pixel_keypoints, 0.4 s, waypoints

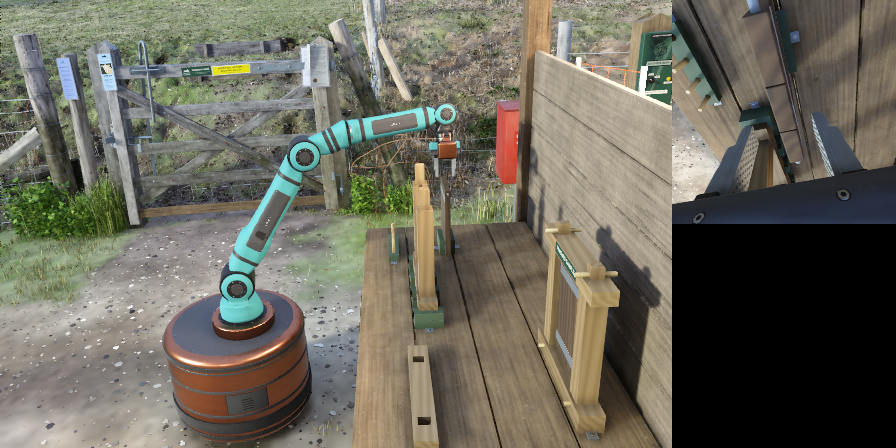R 420 -194 2225, 6 99 15, 99 -4 -10, 52. Base. Camera 1011, -8 -92 -38

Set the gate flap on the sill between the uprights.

R606396507598442507617441507 B500500500
